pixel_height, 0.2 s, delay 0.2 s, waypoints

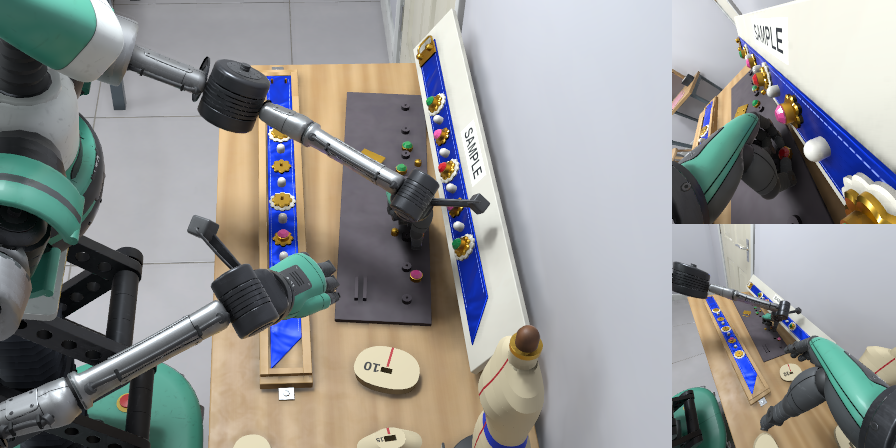R -51 1028 873, -23 91 36, 77 -6 64, 96, tips 15 -12 123, 21 106 124, 4 106 125, -13 107 122, -28 104 102. L 169 1298 1245, 0 100 0, -8 0 -100, 7, tips 17 -30 106, 18 -61 108, 6 -43 73, -10 -40 65, -21 -39 59. Base. Camera 1305, 2 71 70, 100 -2 0

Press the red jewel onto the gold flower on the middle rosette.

R277295278499500500500t500500500 L416230020500500500493t501493497i501508496m500500495r500500496l501499496 B500501500
